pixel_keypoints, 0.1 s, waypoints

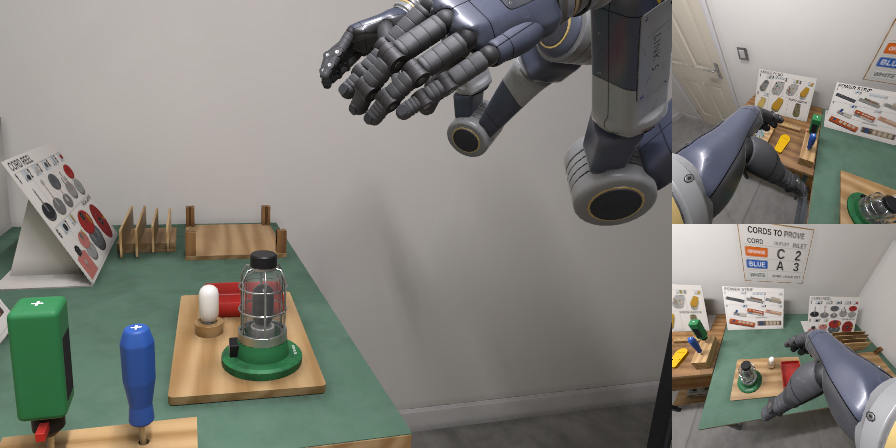R 41 -238 877, -17 95 -27, -98 -13 17, 96, tips 15 -12 123, 21 106 124, 4 106 125, -13 107 122, -28 104 102. L 52 -109 467, -56 65 51, 62 -9 78, 96, tips 15 12 123, 21 -106 124, 4 -106 125, -13 -107 122, -28 -104 102. Base. Camera 423, 5 -97 -23

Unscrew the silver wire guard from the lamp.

R536188500560285500491275500 L659134500592318500522298500 B517507497
